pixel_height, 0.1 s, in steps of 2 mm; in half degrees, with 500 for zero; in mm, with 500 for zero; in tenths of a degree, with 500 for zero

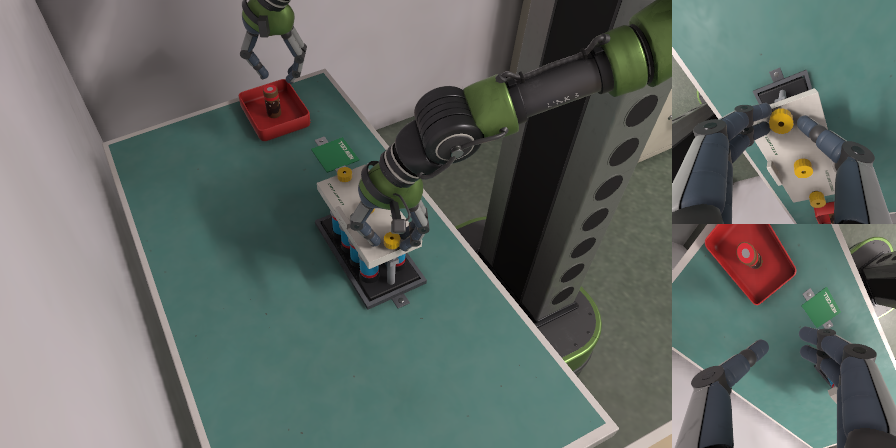R -149 656 932, 0 100 0, 99 0 -12, 34, tips 0 -26 145, 12 25 147, -12 25 147. L 42 723 577, 0 100 0, -100 0 1, 28, tips 0 23 145, 12 -22 146, -12 -22 147. Base. Camera 1557, -4 76 64, 100 6 0

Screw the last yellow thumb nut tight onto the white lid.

R276071450500500500499t500500500i500500500m500500500 L389237417500499500499t500500500i500500500m500500500 B500500500
